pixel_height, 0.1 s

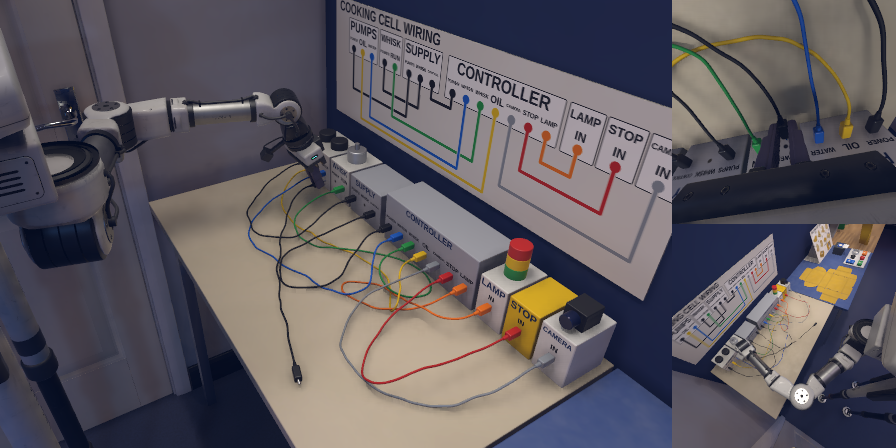R -48 658 1172, 29 94 18, -52 0 85, 13. Base. Camera 715, 0 56 83, 100 0 0

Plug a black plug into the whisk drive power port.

R319180055500500500487 B500500500
